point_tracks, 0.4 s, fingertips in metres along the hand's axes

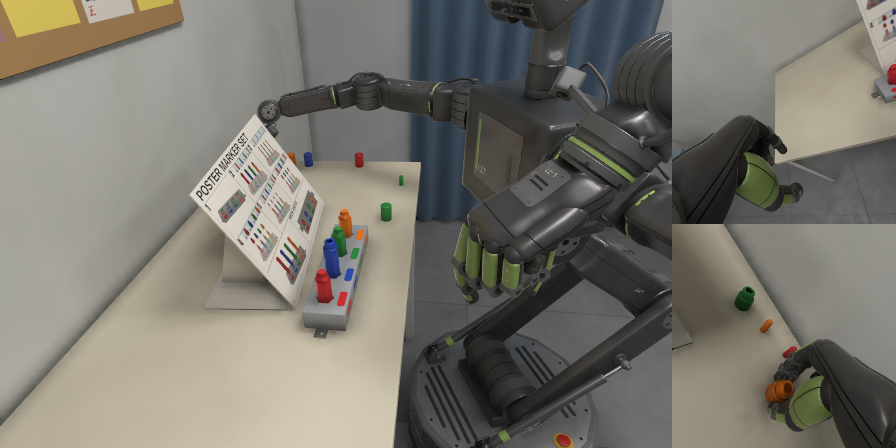R -269 -130 1336, 8 85 53, -94 24 -24, 23, tips 15 25 125, 24 64 125, 6 63 126, -10 41 66, -22 39 60. L 163 63 434, 9 84 53, 99 -14 6, 27, tips 15 -17 125, 15 -75 125, 6 -44 74, -10 -41 66, -21 -39 59. Base. Camera 599, -8 -84 -53
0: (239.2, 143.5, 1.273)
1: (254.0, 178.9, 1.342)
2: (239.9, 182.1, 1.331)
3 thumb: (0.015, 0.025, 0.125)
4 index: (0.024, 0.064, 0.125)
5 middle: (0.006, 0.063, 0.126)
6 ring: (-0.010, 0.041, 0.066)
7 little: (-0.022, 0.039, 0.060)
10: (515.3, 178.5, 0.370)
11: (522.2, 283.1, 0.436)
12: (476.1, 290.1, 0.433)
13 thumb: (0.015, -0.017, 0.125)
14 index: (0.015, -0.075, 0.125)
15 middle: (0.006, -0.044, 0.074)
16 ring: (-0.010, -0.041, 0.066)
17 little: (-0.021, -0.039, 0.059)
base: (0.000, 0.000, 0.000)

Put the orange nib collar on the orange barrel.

0: (243.8, 134.3, 1.257)
1: (255.7, 171.1, 1.324)
2: (247.1, 173.1, 1.317)
3 thumb: (0.016, 0.040, 0.121)
4 index: (0.023, 0.060, 0.124)
5 middle: (0.006, 0.055, 0.123)
6 ring: (-0.010, 0.041, 0.061)
7 little: (-0.020, 0.039, 0.055)
10: (514.3, 178.8, 0.370)
11: (521.4, 283.4, 0.436)
12: (475.3, 290.4, 0.433)
14 index: (0.015, -0.076, 0.125)
16 ring: (-0.010, -0.041, 0.065)
